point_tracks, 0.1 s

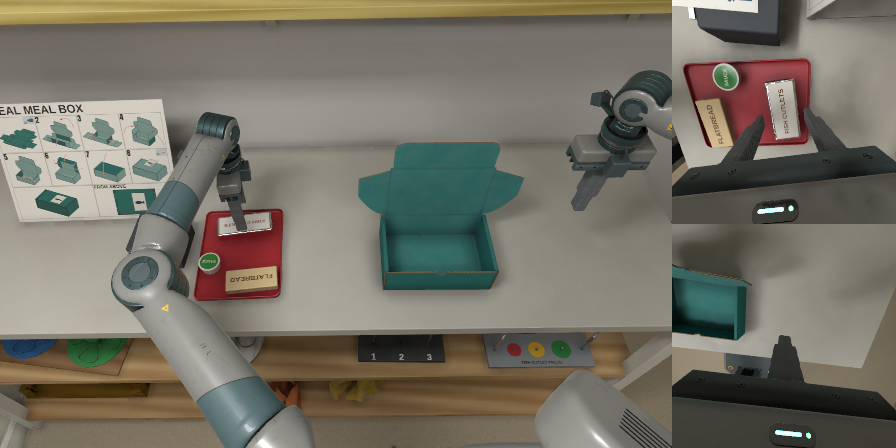R 493 -43 958, 2 60 80, 100 -1 -2, 0. L -233 -29 1156, 2 60 80, -15 -79 60, 73. Base. Camera 972, -1 -61 -80
0: (604.0, 159.8, 0.863)
1: (573.4, 202.0, 0.958)
2: (583.4, 201.9, 0.958)
10: (230.3, 177.9, 1.061)
11: (239.4, 196.9, 1.184)
12: (240.3, 226.4, 1.128)
base: (0.000, 0.000, 0.000)

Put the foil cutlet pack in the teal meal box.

0: (604.0, 159.9, 0.863)
1: (573.3, 202.0, 0.959)
2: (583.4, 202.0, 0.958)
10: (234.0, 186.1, 1.082)
11: (242.4, 204.0, 1.206)
12: (243.8, 233.2, 1.150)
